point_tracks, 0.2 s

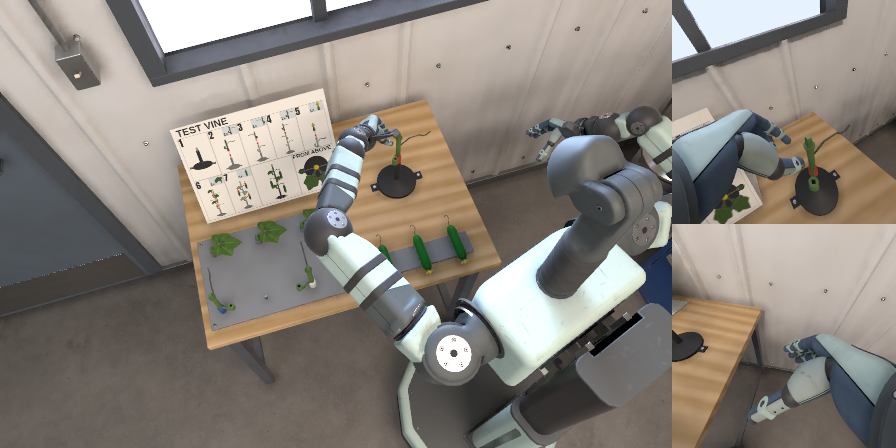R 520 -207 1401, -57 53 63, -1 -77 64, 81, tips 13 -10 103, 18 89 104, 3 90 105, -11 90 102. L 132 -222 1364, 60 26 75, 22 86 -47, 13, tips 13 -21 105, 13 -58 106, 6 -36 62, -8 -34 55. Base. Camera 2091, -7 -46 -89
0: (573.2, 113.7, 1.325)
1: (538.9, 157.1, 1.368)
2: (529.5, 131.2, 1.433)
3: (0.013, -0.010, 0.103)
4: (0.018, 0.089, 0.104)
5: (0.003, 0.090, 0.105)
6: (-0.011, 0.090, 0.102)
10: (359.9, 116.5, 1.274)
11: (388.5, 140.9, 1.357)
12: (385.0, 130.6, 1.372)
13: (0.013, -0.021, 0.105)
14: (0.013, -0.058, 0.106)
15: (0.006, -0.036, 0.062)
16: (-0.008, -0.034, 0.055)
base: (0.000, 0.000, 0.000)

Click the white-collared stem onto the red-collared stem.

0: (573.1, 113.7, 1.326)
1: (538.9, 157.1, 1.369)
2: (529.5, 131.1, 1.433)
10: (350.5, 121.7, 1.270)
11: (378.8, 149.5, 1.349)
12: (377.5, 138.9, 1.365)
15: (0.006, -0.037, 0.062)
16: (-0.008, -0.033, 0.055)
